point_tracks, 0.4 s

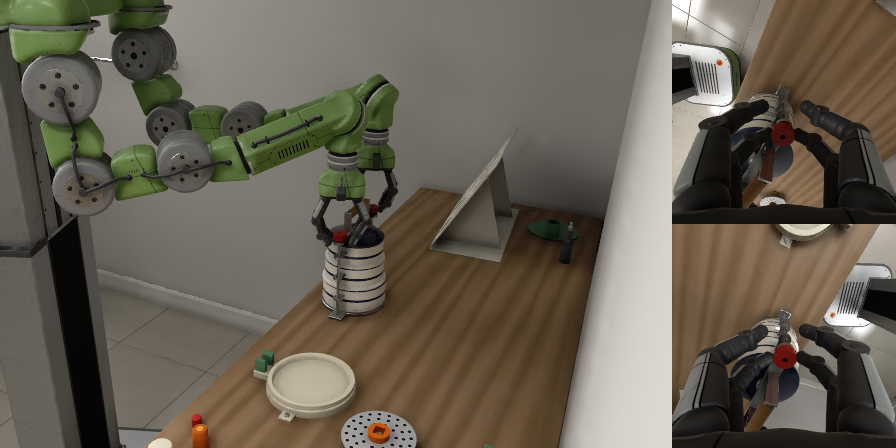R 8 26 1268, -3 92 39, -100 -3 -1, 33, tips 18 -25 147, 18 25 146, -18 21 147, -18 -21 147. L 84 -46 1448, -3 92 39, 100 0 6, 33, tips 19 25 147, 18 -25 147, -18 -19 146, -18 18 145. Base. Camera 724, 3 -92 -39
0: (341.1, 180.1, 1.221)
1: (352.2, 236.1, 1.268)
2: (326.0, 235.3, 1.268)
3: (0.018, -0.025, 0.147)
4: (0.018, 0.025, 0.146)
5: (-0.018, 0.021, 0.147)
6: (-0.018, -0.021, 0.147)
10: (373.5, 153.6, 1.401)
11: (382.3, 203.2, 1.450)
12: (359.5, 203.1, 1.446)
13: (0.019, 0.025, 0.147)
14: (0.018, -0.025, 0.147)
15: (-0.018, -0.019, 0.146)
16: (-0.018, 0.018, 0.145)
base: (0.000, 0.000, 0.000)

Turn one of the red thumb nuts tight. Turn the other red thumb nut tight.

0: (345.3, 179.7, 1.223)
1: (354.2, 232.8, 1.282)
2: (332.2, 237.6, 1.257)
5: (-0.018, 0.020, 0.146)
6: (-0.018, -0.020, 0.146)
10: (373.6, 153.6, 1.401)
11: (382.4, 203.2, 1.450)
12: (359.6, 203.0, 1.447)
15: (-0.018, -0.003, 0.140)
16: (-0.018, 0.003, 0.140)
